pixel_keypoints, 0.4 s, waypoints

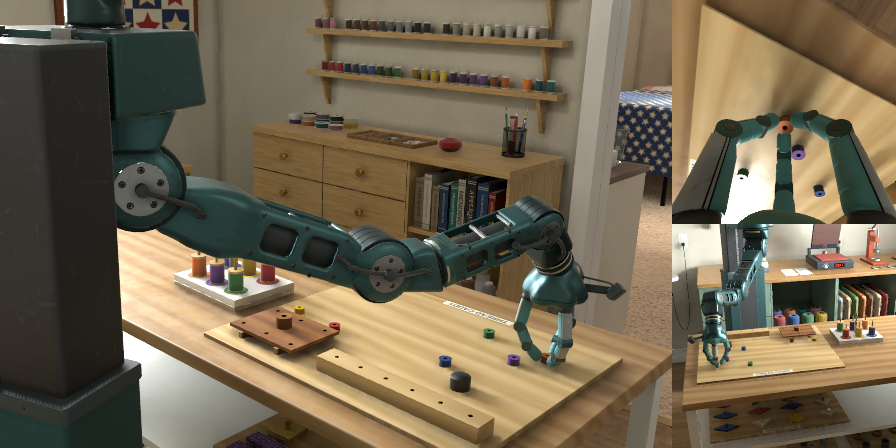R 343 209 1255, -2 96 27, -76 16 -63, 17, tips 0 -16 153, 15 9 152, -14 8 152. Base. Camera 1404, 2 -96 -27

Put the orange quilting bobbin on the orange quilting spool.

R719565494715667491707672499t500508495i490494494m510494494 B501500500
